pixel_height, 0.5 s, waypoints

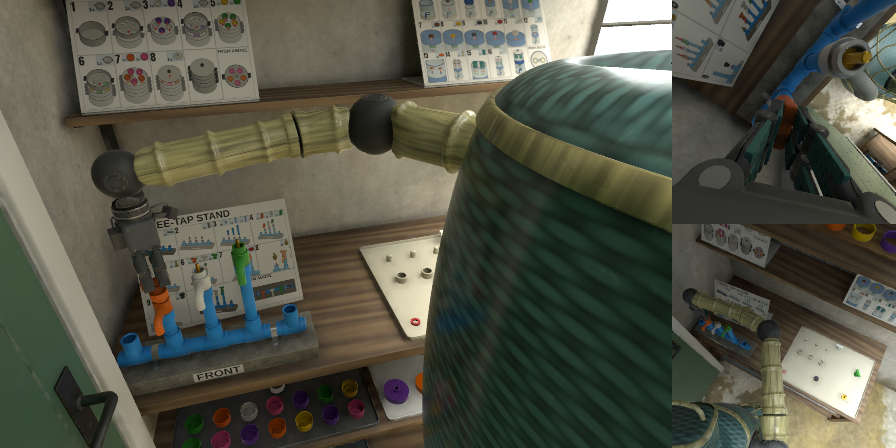R -396 462 626, 0 100 -1, 60 0 -80, 14. Base. Camera 722, -2 48 88, 100 4 0

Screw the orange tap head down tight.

R154281252500615499486 B500500500
